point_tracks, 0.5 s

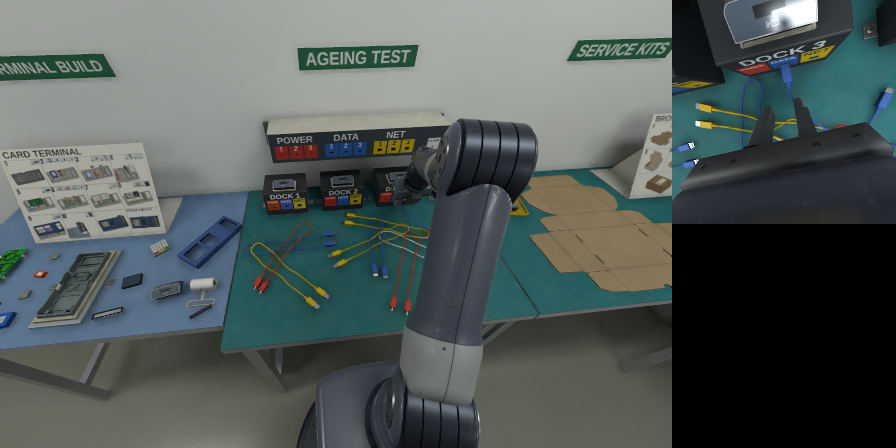R 221 -72 851, -6 38 93, 98 -14 12, 29. Base. Head -6 47. Camera 654, 0 -68 -73
0: (413.3, 182.7, 0.740)
1: (393.9, 202.3, 0.848)
2: (408.0, 200.4, 0.854)
base: (0.000, 0.000, 0.000)
head: (-0.104, 0.821)

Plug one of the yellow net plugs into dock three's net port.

0: (397.6, 184.3, 0.736)
1: (376.4, 208.7, 0.829)
2: (386.5, 202.1, 0.851)
